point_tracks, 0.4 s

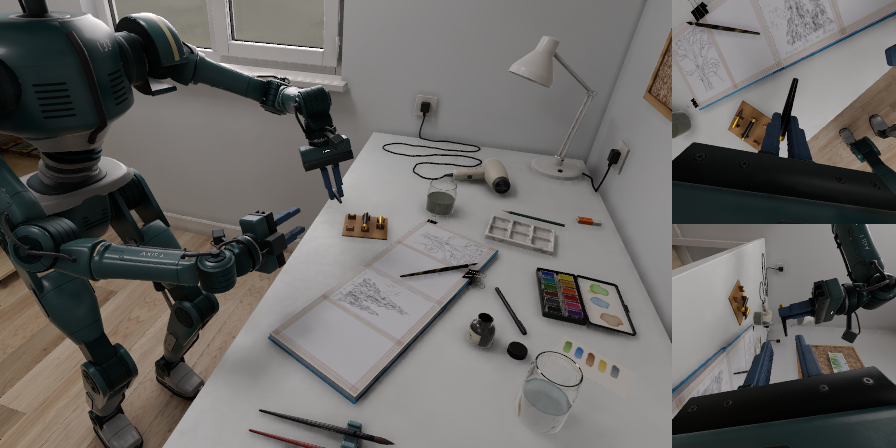R -83 -6 883, 58 -42 70, -19 -91 -38, 32. L -1 -72 992, 23 89 40, -96 28 -8, 11. Base. Camera 1368, 3 -85 -53
0: (253.0, 246.9, 0.799)
1: (297.5, 231.7, 0.893)
2: (291.7, 208.7, 0.873)
10: (322.3, 141.8, 0.944)
11: (328.3, 193.6, 0.991)
12: (341.0, 190.0, 0.993)
base: (0.000, 0.000, 0.000)

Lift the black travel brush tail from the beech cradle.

0: (252.9, 246.8, 0.799)
1: (297.5, 231.6, 0.893)
2: (291.7, 208.6, 0.873)
10: (313.6, 146.2, 0.915)
11: (321.5, 198.4, 0.965)
12: (329.2, 198.2, 0.955)
